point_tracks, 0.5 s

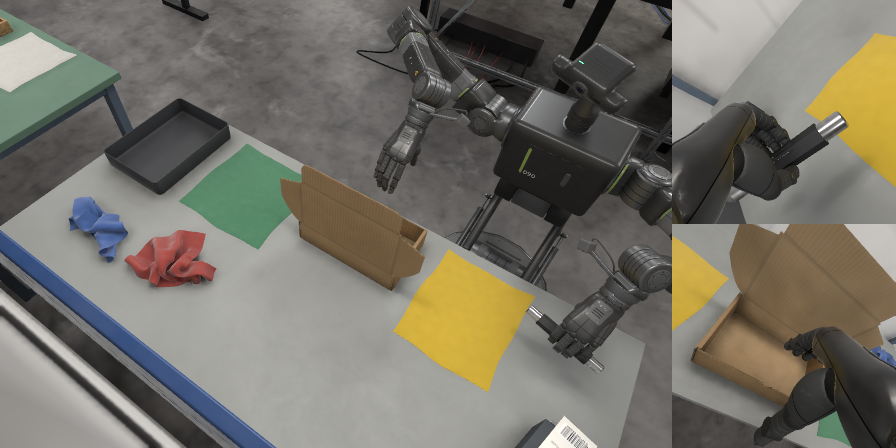R 170 -127 1160, -3 59 80, -60 63 -49, 96, tips 15 -12 123, 21 106 124, 4 106 125, -13 107 122, -28 104 102. L 484 241 962, -4 59 80, 77 -49 40, 20, tips 15 -30 124, 21 -65 125, 5 -65 125, -12 -67 121, -28 -62 109. Base. Camera 1883, 3 -59 -80
0: (407.9, 139.6, 1.063)
1: (412.2, 161.4, 1.188)
2: (388.3, 187.4, 1.131)
3: (0.015, -0.012, 0.123)
4: (0.021, 0.106, 0.124)
5: (0.004, 0.106, 0.125)
6: (-0.013, 0.107, 0.122)
7: (-0.028, 0.104, 0.102)
10: (587.8, 310.5, 0.866)
11: (565.8, 329.5, 0.970)
12: (555.1, 340.5, 0.955)
13: (0.015, -0.030, 0.124)
14: (0.021, -0.065, 0.125)
15: (0.005, -0.065, 0.125)
16: (-0.012, -0.067, 0.121)
17: (-0.028, -0.062, 0.109)
base: (0.000, 0.000, 0.000)

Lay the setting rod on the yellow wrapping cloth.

0: (407.9, 140.4, 1.062)
1: (412.2, 162.1, 1.186)
2: (388.3, 188.1, 1.130)
10: (588.2, 311.5, 0.864)
11: (564.2, 332.4, 0.966)
12: (557.4, 339.3, 0.956)
13: (0.016, -0.056, 0.113)
14: (0.021, -0.048, 0.119)
15: (0.005, -0.055, 0.121)
16: (-0.012, -0.063, 0.120)
base: (-0.018, -0.018, 0.063)
